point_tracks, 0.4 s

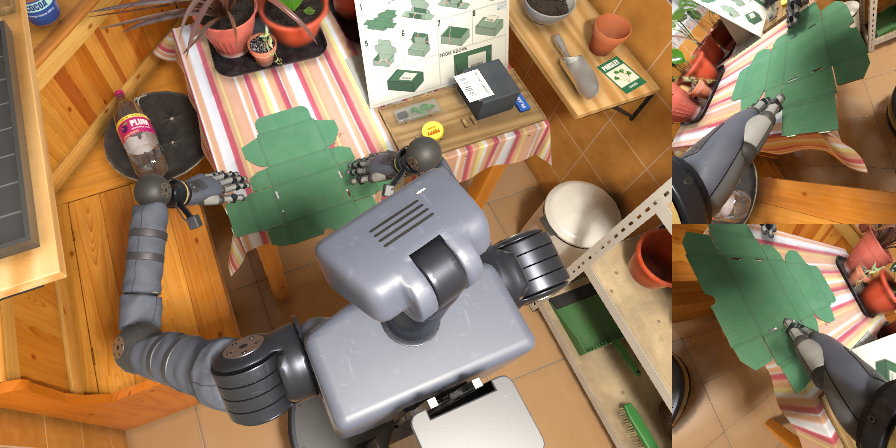R 117 -81 1254, 13 52 84, -77 -48 42, 29, tips 55 104 75, 27 143 98, 5 153 103, -17 142 101, -39 120 89. L -293 -32 1247, -1 47 88, -69 64 -34, 29, tips 56 -104 75, 27 -143 97, 5 -152 103, -17 -145 98, -39 -120 89. Base. Camera 1880, 0 -43 -90
0: (379.5, 159.3, 1.152)
1: (390.7, 194.3, 1.243)
2: (374.4, 185.4, 1.264)
3: (0.055, 0.104, 0.075)
4: (0.027, 0.143, 0.098)
5: (0.005, 0.153, 0.103)
6: (-0.017, 0.142, 0.101)
7: (-0.039, 0.120, 0.089)
10: (204.4, 183.8, 1.141)
11: (207.1, 216.4, 1.239)
12: (222.6, 203.8, 1.256)
13: (0.056, -0.104, 0.075)
14: (0.027, -0.143, 0.097)
15: (0.005, -0.152, 0.103)
16: (-0.017, -0.145, 0.098)
17: (-0.039, -0.120, 0.089)
base: (0.000, 0.000, 0.000)

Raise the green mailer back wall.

0: (363.3, 190.2, 1.117)
1: (374.5, 225.9, 1.205)
2: (359.6, 214.3, 1.228)
4: (0.027, 0.145, 0.096)
5: (0.005, 0.153, 0.101)
6: (-0.018, 0.146, 0.097)
7: (-0.039, 0.122, 0.085)
10: (190.1, 180.5, 1.173)
11: (202.2, 205.7, 1.283)
12: (217.4, 193.0, 1.288)
13: (0.056, -0.103, 0.075)
14: (0.027, -0.142, 0.098)
15: (0.004, -0.152, 0.103)
17: (-0.039, -0.122, 0.085)
